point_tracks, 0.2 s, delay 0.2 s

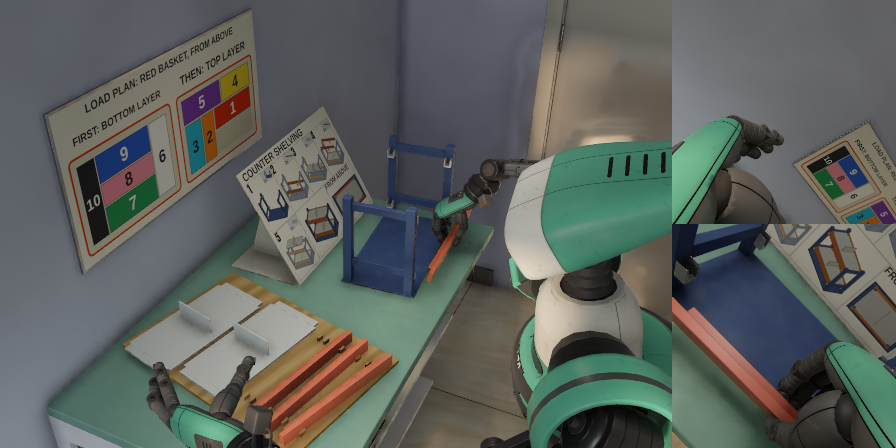R 278 42 1852, 7 84 53, -97 -6 22, 7, tips 16 34 124, 21 58 125, 4 53 125, -12 53 121, -28 54 109. L -174 191 995, -7 -57 82, 99 -10 1, 96, tips 15 12 123, 21 -106 124, 4 -106 125, -13 -107 122, -28 -104 102. Base. Camera 1886, -2 -84 -54
0: (448.9, 197.8, 1.789)
1: (453.9, 240.4, 1.849)
2: (442.8, 239.6, 1.855)
3: (0.016, 0.034, 0.124)
4: (0.021, 0.058, 0.125)
5: (0.004, 0.053, 0.125)
6: (-0.012, 0.053, 0.121)
7: (-0.028, 0.054, 0.109)
10: (195.6, 441.6, 0.897)
11: (246.9, 363.2, 0.996)
12: (159.0, 372.3, 0.994)
13: (0.015, 0.012, 0.123)
14: (0.021, -0.106, 0.124)
15: (0.004, -0.106, 0.125)
16: (-0.013, -0.107, 0.122)
17: (-0.028, -0.104, 0.102)
base: (0.000, 0.000, 0.000)

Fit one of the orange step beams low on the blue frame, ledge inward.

0: (437.8, 187.4, 1.758)
1: (448.2, 230.2, 1.816)
2: (439.8, 230.8, 1.821)
3: (0.016, 0.044, 0.121)
4: (0.020, 0.054, 0.124)
5: (0.004, 0.048, 0.123)
6: (-0.012, 0.052, 0.120)
10: (195.2, 442.0, 0.897)
11: (246.5, 363.6, 0.996)
12: (158.7, 372.6, 0.994)
